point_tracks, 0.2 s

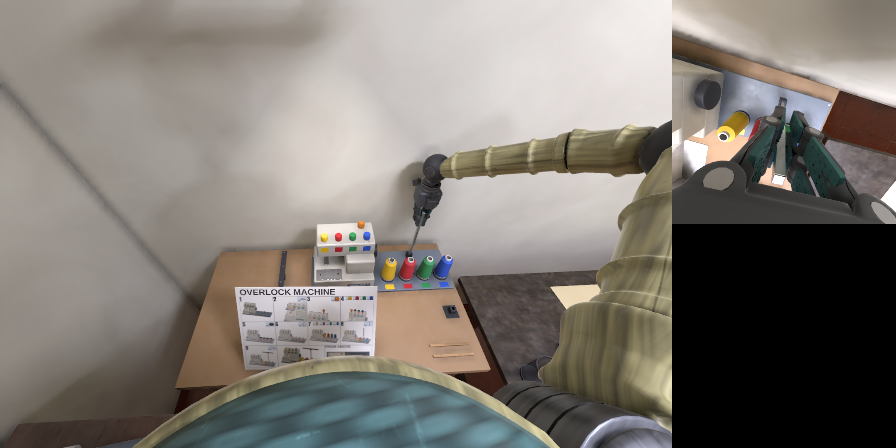R 324 -20 968, 0 70 72, 100 -3 4, 9. Base. Head -13 46. Camera 921, 0 -70 -72
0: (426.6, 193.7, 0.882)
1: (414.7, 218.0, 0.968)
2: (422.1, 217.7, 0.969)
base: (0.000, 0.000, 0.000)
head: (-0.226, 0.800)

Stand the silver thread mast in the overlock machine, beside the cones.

0: (426.4, 195.2, 0.886)
1: (415.7, 219.2, 0.972)
2: (420.8, 219.0, 0.973)
